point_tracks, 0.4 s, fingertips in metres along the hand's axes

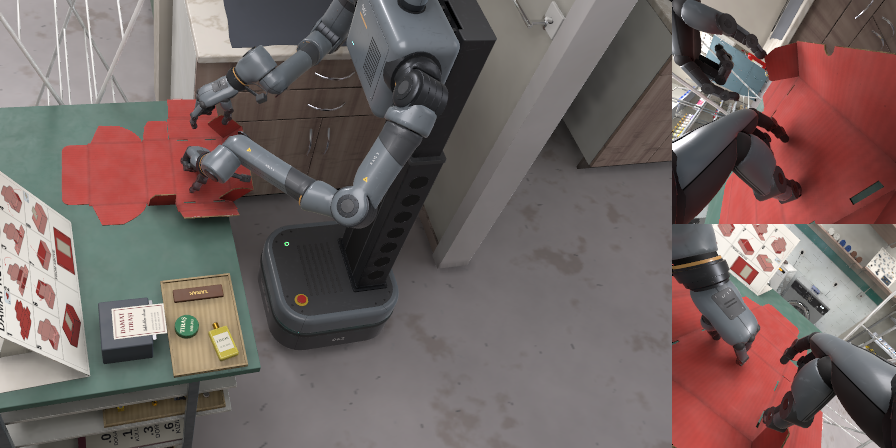R -342 -278 1964, -26 59 77, -92 9 -39, 46, tips 17 4 123, 27 88 123, 6 44 75, -13 40 67. L -386 -128 1959, -50 52 69, 21 85 -49, 39, tips 14 -8 124, 27 -85 126, 6 -44 74, -13 -40 66. Base. Camera 1580, 20 -57 -79
0: (214.3, 87.8, 1.872)
1: (220.1, 119.7, 1.977)
2: (196.2, 120.6, 1.951)
3 thumb: (0.017, 0.004, 0.123)
4 index: (0.027, 0.088, 0.123)
5 middle: (0.006, 0.044, 0.075)
6 ring: (-0.013, 0.040, 0.067)
10: (208.7, 149.1, 1.876)
11: (193.1, 184.5, 1.945)
12: (190.5, 166.6, 1.974)
13 thumb: (0.014, -0.008, 0.124)
14 index: (0.027, -0.085, 0.126)
15 middle: (0.006, -0.044, 0.074)
16 ring: (-0.013, -0.040, 0.066)
base: (0.000, 0.000, 0.000)

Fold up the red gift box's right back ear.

0: (192.3, 79.3, 1.884)
1: (195.2, 110.9, 1.986)
2: (178.4, 114.7, 1.960)
3 thumb: (0.017, 0.013, 0.114)
4 index: (0.027, 0.078, 0.113)
5 middle: (0.006, 0.044, 0.074)
6 ring: (-0.013, 0.040, 0.066)
10: (208.1, 153.2, 1.887)
11: (193.4, 190.3, 1.953)
12: (190.3, 169.7, 1.987)
13 thumb: (0.017, -0.002, 0.124)
14 index: (0.028, -0.090, 0.125)
16 ring: (-0.013, -0.040, 0.065)
